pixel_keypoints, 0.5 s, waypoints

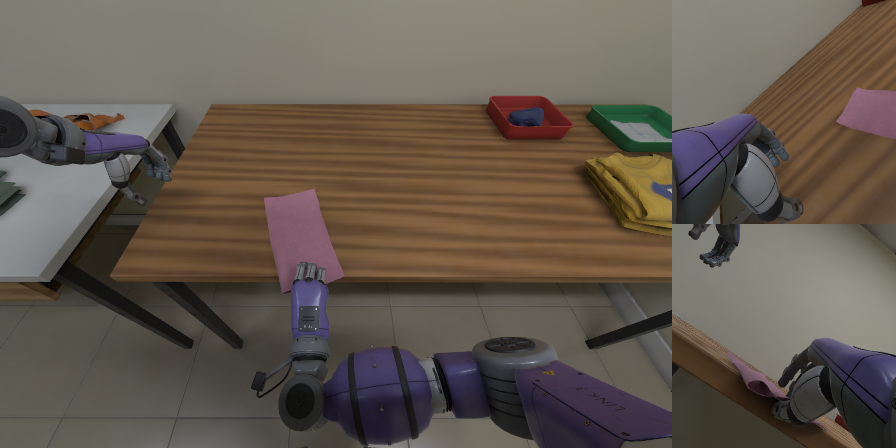R -59 117 549, 0 -24 97, -1 -97 -24, 14, tips 15 38 125, 21 75 125, 4 58 126, -13 55 122. L -348 -71 494, 0 62 79, -22 77 -60, 50, tips 15 -15 124, 21 -79 125, 4 -80 126, -13 -80 121. Base. Head 0 52. Camera 507, 0 -62 -78

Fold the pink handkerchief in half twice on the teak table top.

R464628501472587498471574504t501512497i500495499m501493498r500503499 L274358500304464497329424503t500500500i500500500m500500500r500500500 B500500500 E500500
